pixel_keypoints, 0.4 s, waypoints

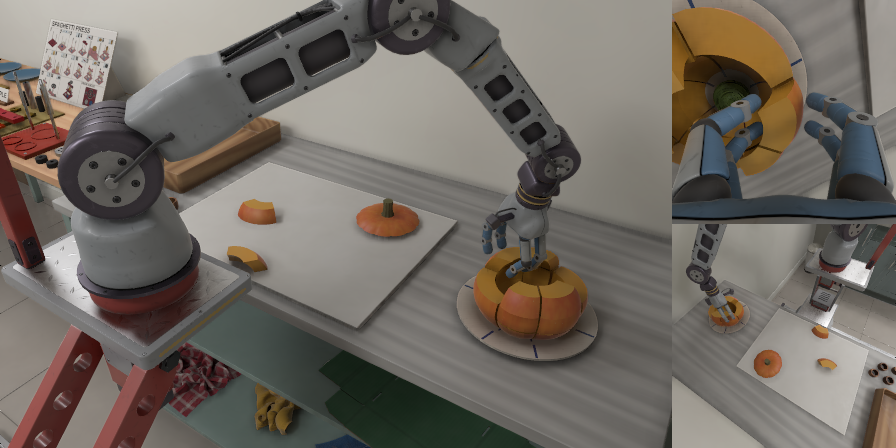R 337 65 1104, -8 72 68, -47 -63 61, 49, tips 18 -33 147, 18 33 146, -18 33 146, -18 -32 146. Base. Camera 751, -2 -84 -54

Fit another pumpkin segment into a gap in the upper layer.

R701464462694555463666516467t500500500i500500500m500501500r500500500 B500500500
